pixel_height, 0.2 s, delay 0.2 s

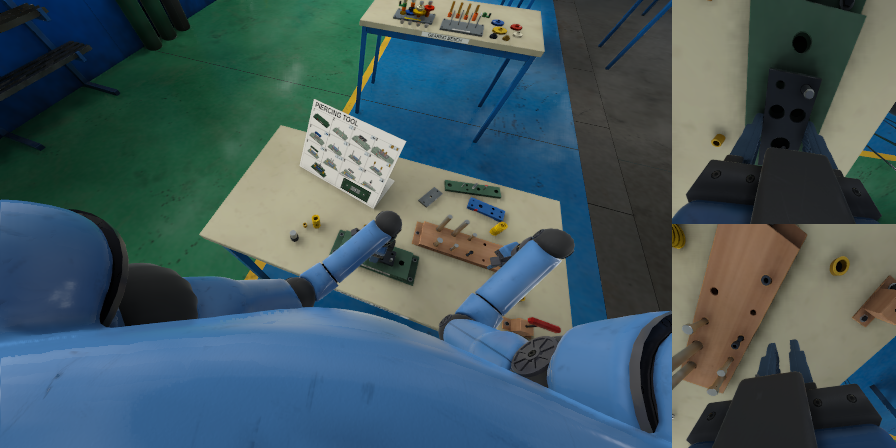R 531 730 217, 0 100 0, 35 0 -94, 18. L 149 786 302, 0 100 0, -36 0 -93, 56. Base. Camera 832, 0 88 47, 100 0 0

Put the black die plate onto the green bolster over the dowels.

R494269101500500500500 L374252043500500500512 B500500500
